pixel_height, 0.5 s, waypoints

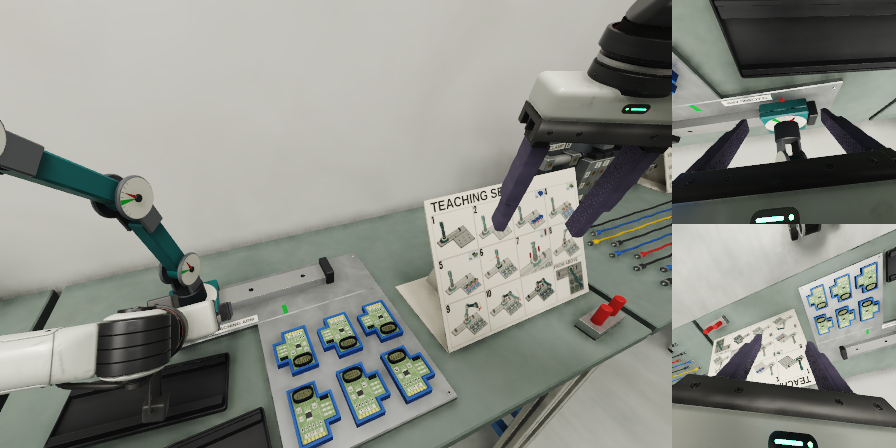R 251 196 301, 3 98 20, -99 0 15, 78. L -276 450 353, -27 70 66, -93 0 -37, 128. Base. Head -15 34. Camera 526, 0 55 83, 100 0 0

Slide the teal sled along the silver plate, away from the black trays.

R538220330 L192317050501500500500
